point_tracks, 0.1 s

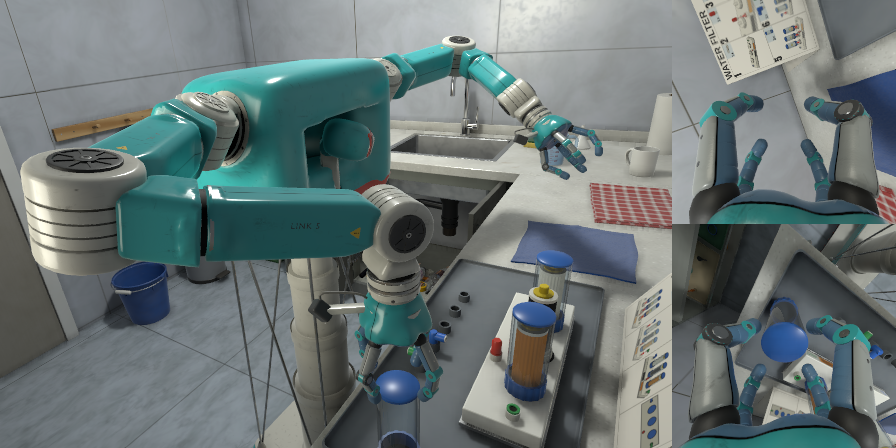R 77 192 558, 8 91 41, 71 -34 62, 67, tips 0 -41 123, 40 0 123, 0 40 123, -40 0 123. L 529 -131 952, 48 78 -41, -72 62 32, 62, tips 0 37 123, 38 0 123, 0 -38 123, -38 0 123. Base. Camera 566, -7 -91 -40
0: (393.1, 294.7, 0.509)
1: (372.9, 394.5, 0.531)
2: (416.1, 356.4, 0.585)
3: (0.000, -0.041, 0.123)
4: (0.040, 0.000, 0.123)
5: (0.000, 0.040, 0.123)
6: (-0.040, 0.000, 0.123)
10: (542.5, 124.5, 1.001)
11: (563.0, 174.7, 0.965)
12: (597.0, 149.7, 0.938)
13: (0.000, 0.037, 0.123)
14: (0.038, 0.000, 0.123)
15: (0.000, -0.038, 0.123)
16: (-0.038, 0.000, 0.123)
base: (0.000, 0.000, 0.000)

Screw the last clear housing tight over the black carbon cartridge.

0: (392.3, 305.3, 0.516)
1: (374.4, 402.8, 0.538)
2: (414.2, 366.4, 0.590)
3: (0.000, -0.037, 0.123)
4: (0.036, 0.000, 0.123)
5: (0.000, 0.035, 0.123)
6: (-0.036, 0.000, 0.123)
10: (542.6, 124.4, 1.001)
11: (563.1, 174.6, 0.965)
12: (597.1, 149.7, 0.938)
13: (0.000, 0.038, 0.123)
15: (0.000, -0.037, 0.123)
